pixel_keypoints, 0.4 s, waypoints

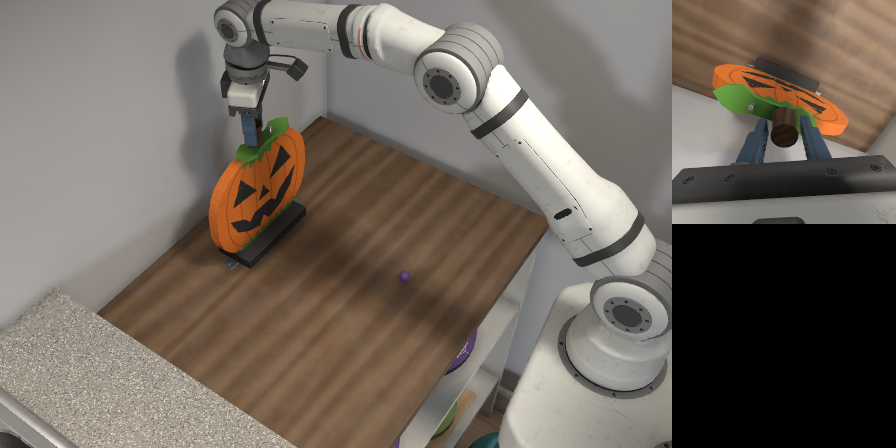R -145 -164 1395, 0 69 73, -14 72 -68, 37. Base. Camera 1168, 0 -68 -73

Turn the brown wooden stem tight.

R412276500408348497428371503 B500500500
